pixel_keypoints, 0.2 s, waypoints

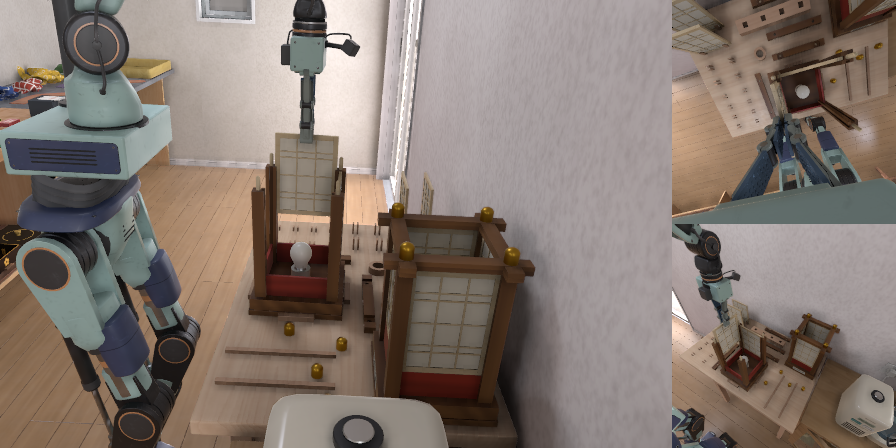R -58 -181 1055, -5 92 40, -5 40 -92, 5. Base. Camera 601, 4 -91 -41

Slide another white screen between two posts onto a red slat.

R471306519470393515470398521 B500500500
